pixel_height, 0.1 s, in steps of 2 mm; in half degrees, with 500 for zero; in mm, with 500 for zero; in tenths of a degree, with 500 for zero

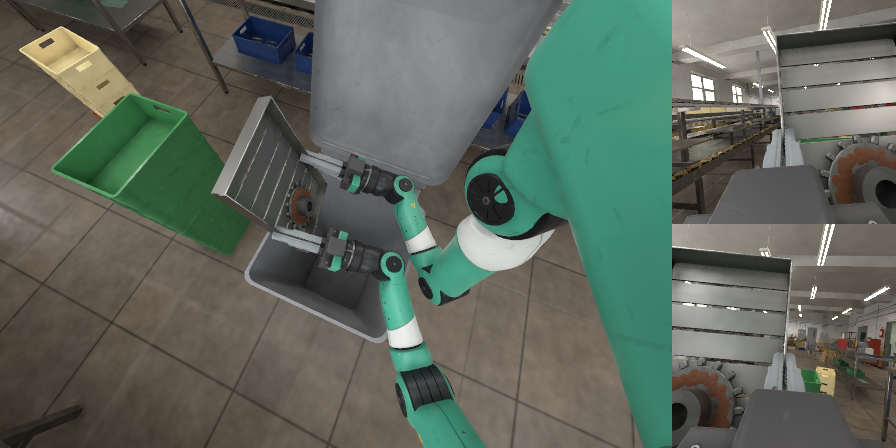R -70 434 340, -94 -26 23, 24 -1 97, 3. L -116 435 148, -94 -25 23, 24 -1 97, 3. Base. Camera 1545, 0 93 36, 100 0 0

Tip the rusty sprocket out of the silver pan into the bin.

R312153562505501523497 L285232561505502524497 B500500500
